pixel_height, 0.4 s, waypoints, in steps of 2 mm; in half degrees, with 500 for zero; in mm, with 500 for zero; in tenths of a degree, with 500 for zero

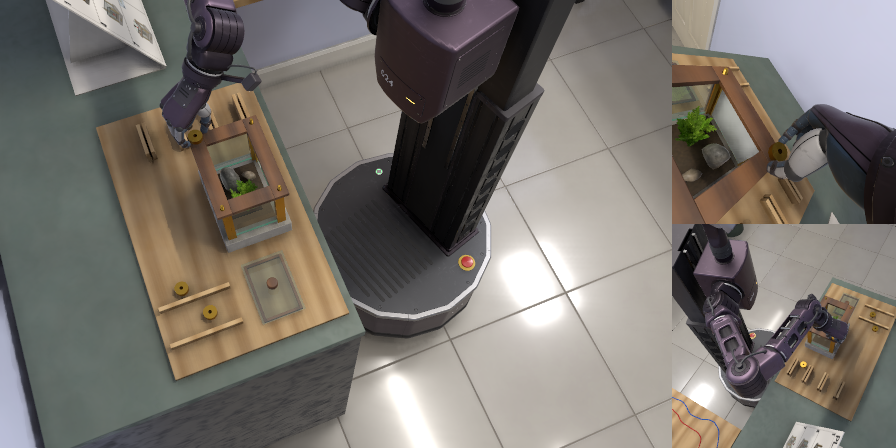R -216 1027 631, 0 100 0, -70 0 -71, 17, tips 12 18 105, 13 56 106, 5 38 58, -8 35 52, -18 34 47. Base. Camera 2066, 2 91 42, 100 -2 0

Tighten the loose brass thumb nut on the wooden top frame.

R193135519500500500489t487509499i513493499m500500499r500500499l500500500 B500500500
